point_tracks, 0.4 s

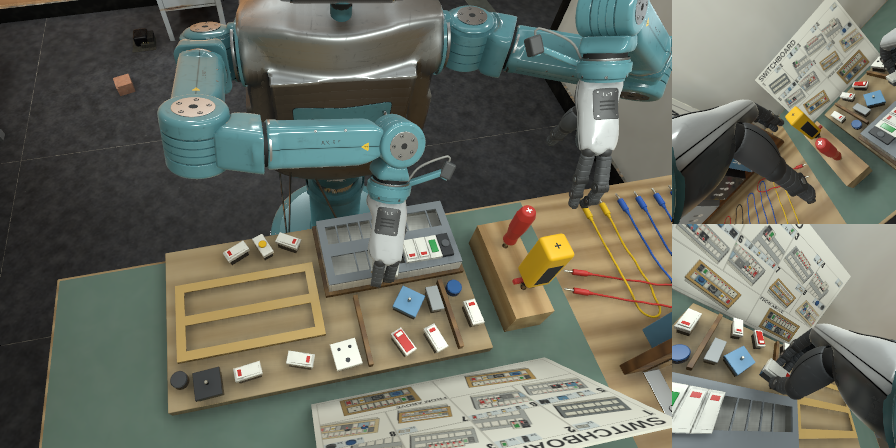R 82 71 802, 0 52 85, -19 84 -51, 16, tips 15 32 124, 21 63 125, 4 64 125. L 346 -83 723, 0 52 86, -9 -85 51, 96, tips 15 12 123, 21 -106 124, 4 -106 125. Camera 854, 0 -52 -86
0: (391.4, 228.9, 0.699)
1: (385.6, 255.8, 0.811)
2: (382.7, 275.0, 0.793)
3: (0.015, 0.032, 0.124)
4: (0.021, 0.063, 0.125)
5: (0.004, 0.064, 0.125)
10: (602.6, 110.7, 0.620)
11: (551.8, 138.5, 0.753)
12: (578.0, 199.6, 0.693)
13: (0.015, 0.012, 0.123)
14: (0.021, -0.106, 0.124)
15: (0.004, -0.106, 0.125)

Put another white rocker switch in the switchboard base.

0: (392.6, 220.1, 0.707)
1: (382.7, 252.0, 0.815)
2: (388.3, 262.1, 0.805)
3: (0.018, 0.055, 0.116)
4: (0.020, 0.047, 0.120)
5: (0.005, 0.057, 0.123)
10: (602.9, 110.7, 0.620)
11: (552.0, 138.5, 0.752)
12: (578.2, 199.6, 0.693)
